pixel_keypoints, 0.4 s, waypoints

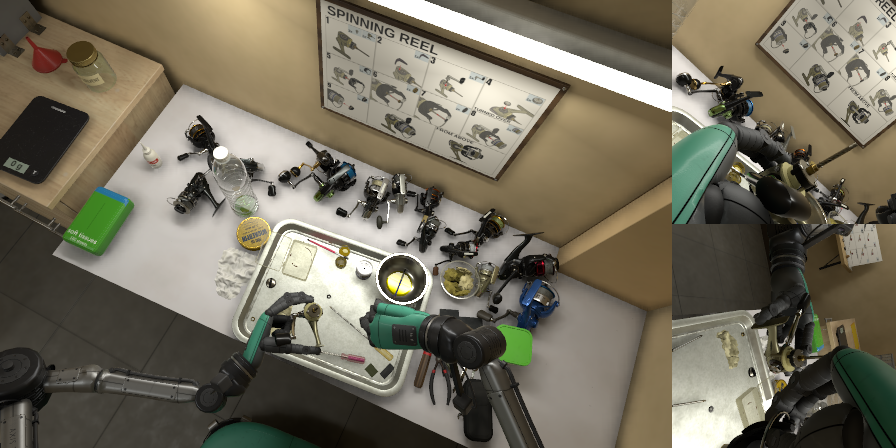R 84 175 808, -10 -13 99, -99 10 -9, 0, tips 15 40 124, 23 56 125, 7 53 125, -10 42 57, -22 42 52. L -51 195 852, 97 -10 21, 17 93 -34, 84, tips 15 6 125, 24 -91 126, 6 -97 126, -10 -43 56, -22 -42 51. Base. Camera 1039, 0 -36 -93

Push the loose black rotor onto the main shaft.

R534665426534630438520626439t502520491i498488495m499491495r500500500l500500500 L411660499476682503469614497t501467502i499517500m500516499r500501500l500500500 B500500500
